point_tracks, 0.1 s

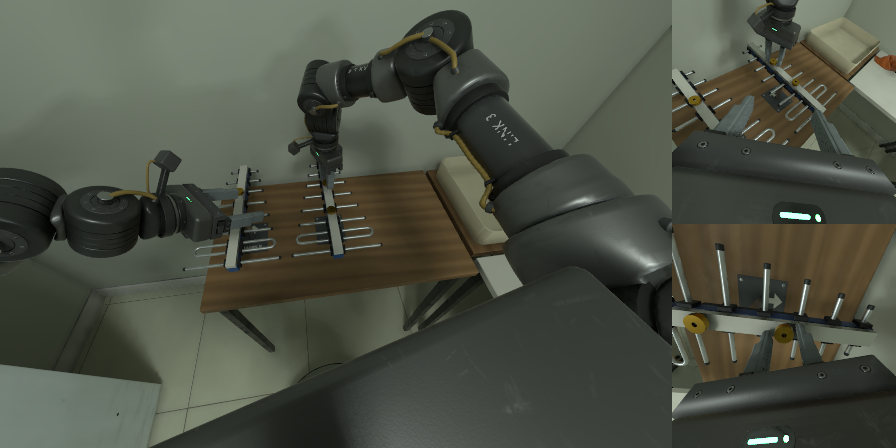R -28 -133 735, 0 60 80, -48 -70 53, 34. L -186 -38 484, 58 -17 79, 73 54 -42, 80. Base. Head -21 53. Camera 684, 0 -60 -80
0: (324.5, 146.1, 0.639)
1: (330.0, 185.0, 0.721)
2: (321.9, 174.4, 0.749)
10: (177.5, 212.1, 0.389)
11: (257.9, 217.3, 0.463)
12: (229.6, 192.0, 0.505)
base: (0.000, 0.000, 0.000)
head: (-0.358, 0.921)

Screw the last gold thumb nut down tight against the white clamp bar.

0: (324.4, 146.3, 0.639)
1: (333.0, 183.1, 0.726)
2: (318.5, 176.6, 0.744)
10: (177.8, 212.3, 0.388)
11: (258.0, 217.4, 0.463)
12: (229.7, 192.1, 0.505)
